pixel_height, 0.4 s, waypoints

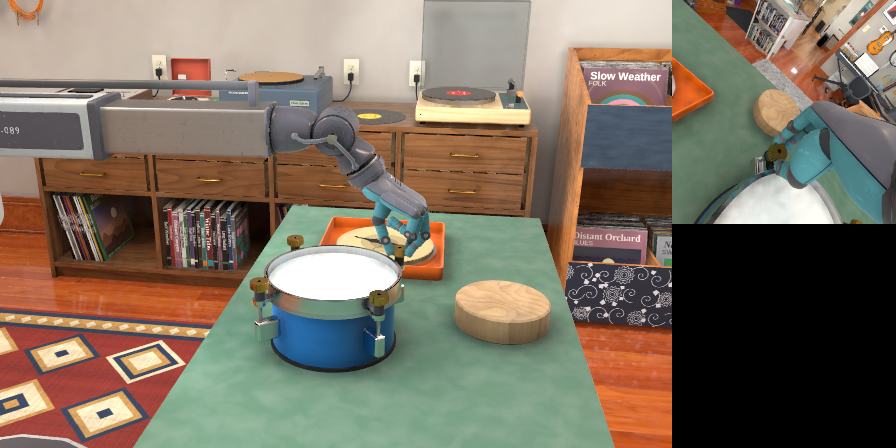R 110 453 1107, -1 100 1, 100 1 -7, 16, tips 8 29 121, 25 60 122, 6 60 122, -8 28 65, -17 31 56. Base. Camera 592, 0 35 94, 100 0 0

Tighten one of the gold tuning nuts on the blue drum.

R400246139500541500484t515534484i495481494m499484493r500501497l500500501 B500500500
